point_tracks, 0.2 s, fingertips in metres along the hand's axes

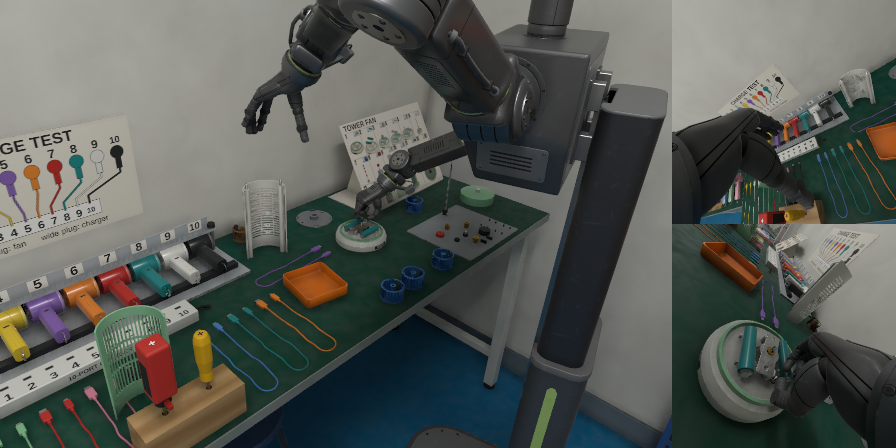R 87 -10 1563, -14 89 44, -93 3 -37, 3, tips 14 28 90, 15 51 91, 5 37 62, -8 34 55, -18 33 49. L -97 -161 910, -2 88 48, 86 26 -44, 81, tips 13 10 103, 18 -89 104, 3 -90 105, -11 -90 102, -24 -88 86. Base. Camera 1582, 2 -88 -48
0: (371.2, 182.8, 1.511)
1: (367.7, 219.6, 1.568)
2: (360.7, 219.9, 1.559)
3 thumb: (0.014, 0.028, 0.090)
4 index: (0.015, 0.051, 0.091)
5 middle: (0.005, 0.037, 0.062)
6 ring: (-0.008, 0.034, 0.055)
7 little: (-0.018, 0.033, 0.049)
10: (277.4, 59.9, 0.853)
11: (303.7, 136.0, 0.888)
12: (256.5, 125.6, 0.932)
13 thumb: (0.013, 0.010, 0.103)
14 index: (0.018, -0.089, 0.104)
15 middle: (0.003, -0.090, 0.105)
16 ring: (-0.011, -0.090, 0.102)
17 little: (-0.024, -0.088, 0.086)
base: (0.000, 0.000, 0.000)

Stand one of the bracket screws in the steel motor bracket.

0: (370.2, 184.2, 1.512)
1: (367.8, 220.8, 1.570)
2: (360.8, 221.3, 1.561)
3 thumb: (0.015, 0.028, 0.090)
5 middle: (0.005, 0.036, 0.062)
6 ring: (-0.009, 0.034, 0.056)
7 little: (-0.017, 0.033, 0.050)
10: (277.3, 59.9, 0.853)
11: (303.7, 136.0, 0.888)
12: (256.5, 125.6, 0.932)
